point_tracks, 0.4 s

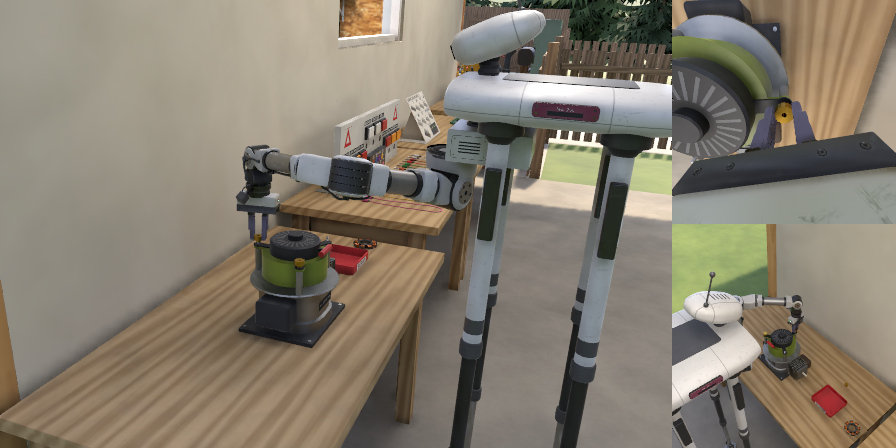R -218 31 1720, -4 94 33, -98 -10 15, 23. Base. Camera 850, 3 -94 -33
0: (257.4, 193.2, 1.681)
1: (264.8, 234.9, 1.717)
2: (250.0, 233.4, 1.724)
base: (0.000, 0.000, 0.000)

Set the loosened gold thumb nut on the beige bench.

0: (257.4, 178.7, 1.665)
1: (263.1, 220.8, 1.702)
2: (252.0, 219.7, 1.708)
